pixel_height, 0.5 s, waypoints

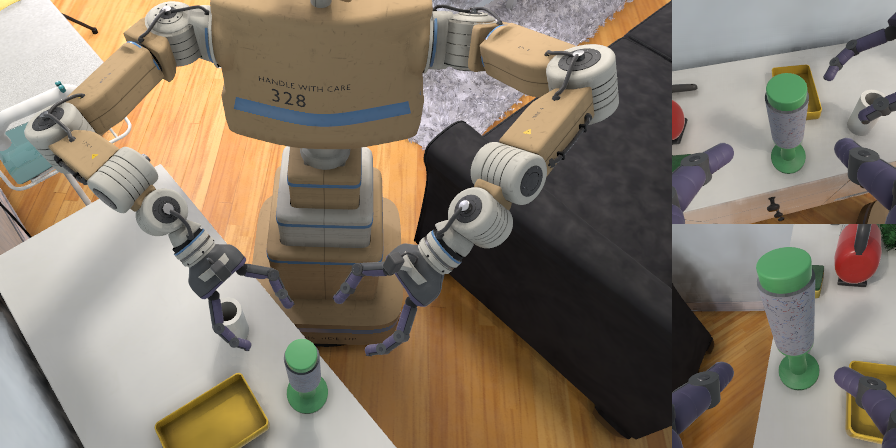R -112 816 323, 63 61 -49, -70 16 -69, 76, tips 0 -46 146, 0 46 147. L 34 752 298, -69 62 -37, -48 0 88, 76, tips 0 46 146, 0 -46 147. Base. Camera 1000, 0 85 53, 100 0 0

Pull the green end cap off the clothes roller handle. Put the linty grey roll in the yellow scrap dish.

R272328185487494513501t500500500i500500500 L354322247499501503501t500500500i500501500 B500500500
